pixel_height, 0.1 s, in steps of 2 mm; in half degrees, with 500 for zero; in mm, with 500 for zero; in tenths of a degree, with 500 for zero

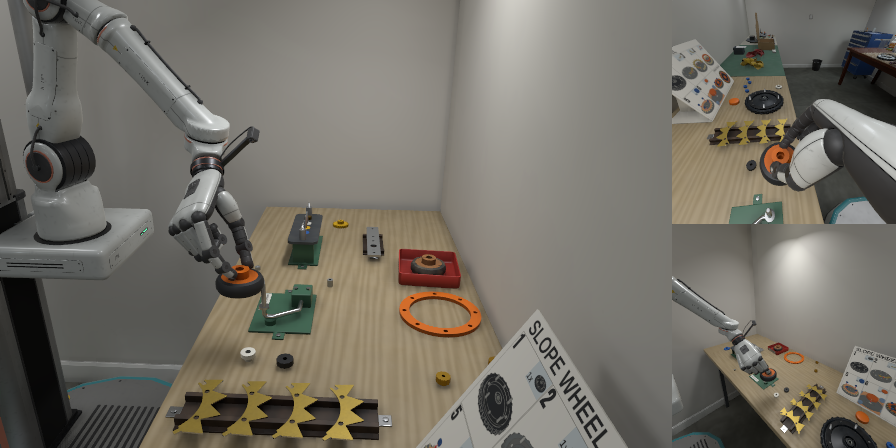R -178 408 833, 48 85 -22, -42 0 -91, 15, tips 22 42 176, 22 92 177, 9 64 88, -15 61 79, -31 60 72. Base. Camera 1403, 0 36 93, 100 -1 0

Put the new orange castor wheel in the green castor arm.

R236264498500500500485t503525493i503475492m500499501r500500500l501500500 B500500500
